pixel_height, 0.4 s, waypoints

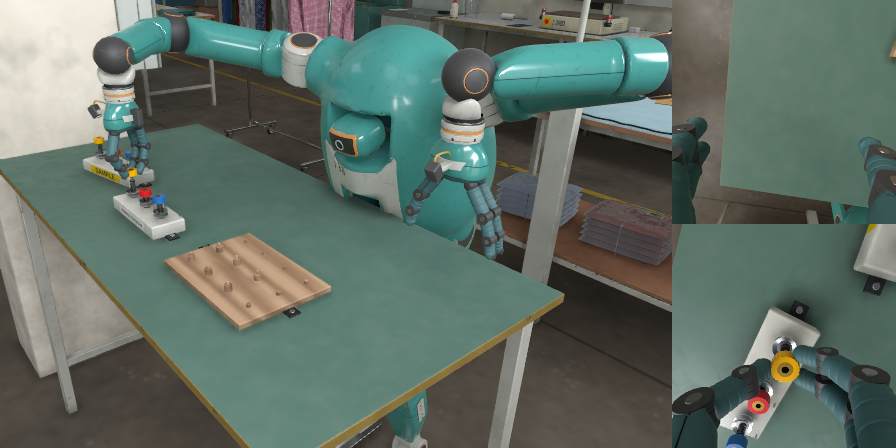R -428 437 1169, 0 100 0, 35 0 94, 17, tips 0 -18 145, 12 16 146, -12 15 146. L 182 392 801, 0 100 0, -74 0 67, 126, tips 0 75 145, 12 -74 147, -12 -74 147. Camera 531, 1 43 90, 100 -2 0

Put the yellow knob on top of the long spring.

R129170088500500500485t500506498i500497499m500495498
